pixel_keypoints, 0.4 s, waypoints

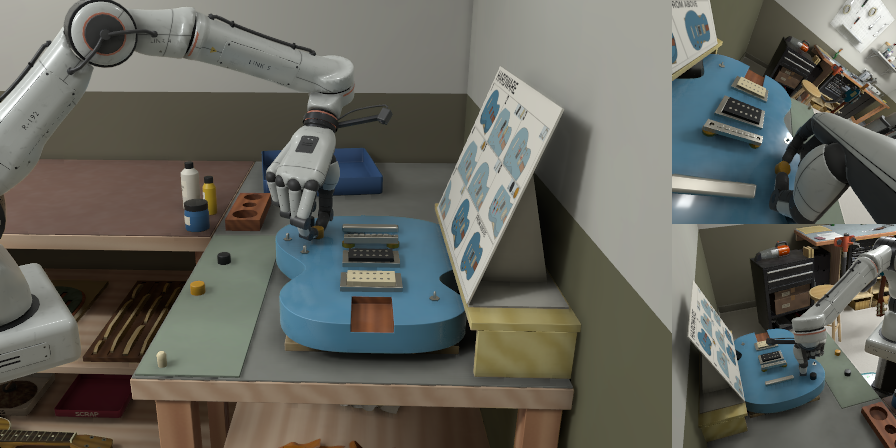R -38 22 1214, 1 94 35, -38 33 -86, 8, tips 24 45 153, 25 85 156, 9 64 89, -14 60 80, -31 59 72. Base. Camera 512, 0 -94 -35

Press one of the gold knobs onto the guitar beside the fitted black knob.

R477422500480513497476519503t501510497i502490496m500500500r500500500l501500500 B500500500
